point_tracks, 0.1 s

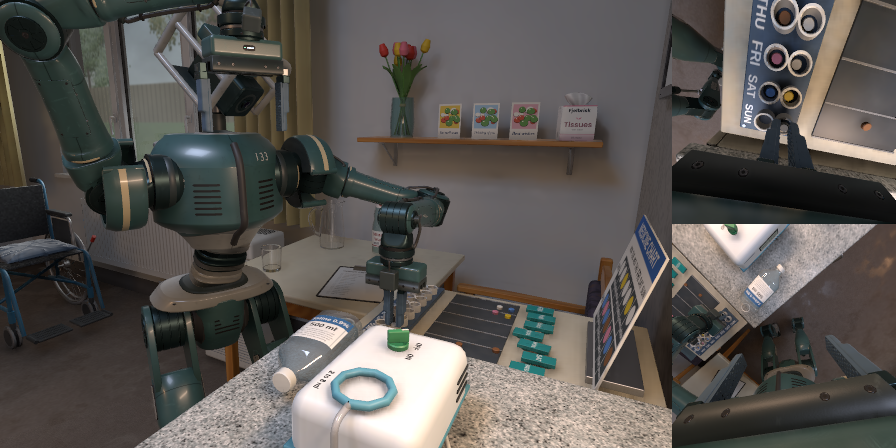R -138 -155 675, 0 97 23, -83 13 -54, 110. L 118 191 881, 0 97 23, 87 11 -49, 12. Base. Camera 1287, 0 -97 -23
0: (241.4, 39.5, 0.648)
1: (283.0, 122.6, 0.710)
2: (203.4, 122.9, 0.640)
10: (395.3, 261.2, 0.854)
11: (400.9, 319.7, 0.874)
12: (386.3, 316.3, 0.889)
base: (0.000, 0.000, 0.000)

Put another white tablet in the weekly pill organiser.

10: (394.8, 261.0, 0.854)
11: (404.5, 320.4, 0.870)
12: (382.9, 315.5, 0.893)
